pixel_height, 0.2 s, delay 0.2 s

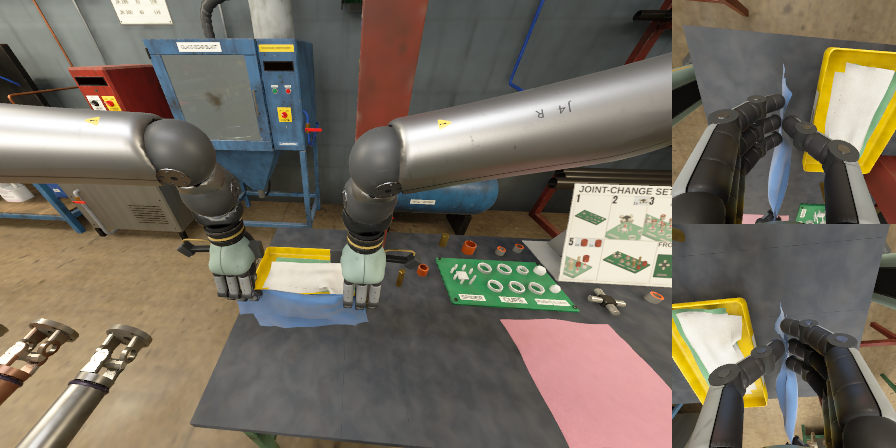R 48 397 276, 0 100 0, -7 0 -100, 0, tips 0 -8 143, 23 6 146, 0 10 146, -23 8 146. L -184 397 295, 1 100 0, 7 0 100, 0, tips 0 7 143, 23 -8 147, 0 -10 146, -23 -8 146. Base. Head 6 37. Camera 560, 0 61 79, 100 0 0

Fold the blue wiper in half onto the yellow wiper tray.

R348294162500500501500t500507496i500499501m500492497r500500500 L238286163500500501500t500494497i500500500m500508497r500500500 B500500500
